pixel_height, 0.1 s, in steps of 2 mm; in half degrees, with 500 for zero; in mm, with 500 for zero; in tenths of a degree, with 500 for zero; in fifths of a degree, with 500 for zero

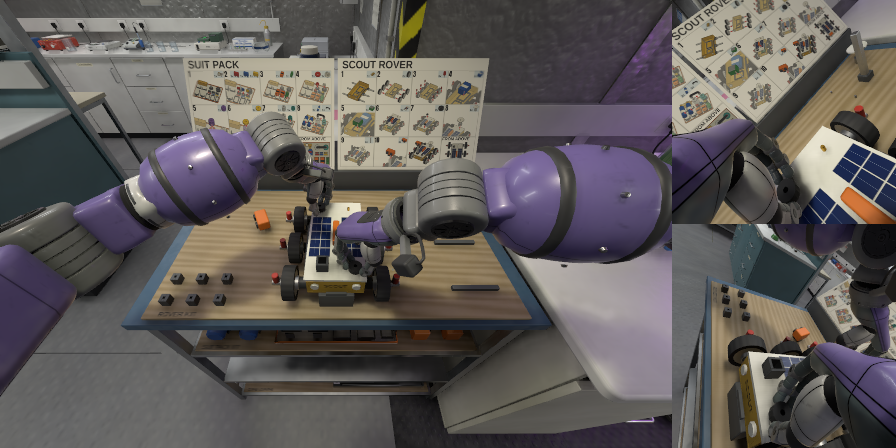R 36 365 261, 1 100 -1, -77 1 63, 18, tips 15 31 124, 24 64 125, 6 63 125, -10 41 57. L -37 365 431, 0 100 0, -36 0 -93, 27, tips 15 -26 123, 24 -67 124, 7 -68 125, -11 -42 57. Base. Head 0 45. Camera 1322, 0 70 71, 100 0 0

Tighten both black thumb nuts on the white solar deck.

R355264479501547500485t501509497i499494498m500497499r500500499 L319204478500460500500t500500500i500500500m500499500r500501502 B500500500
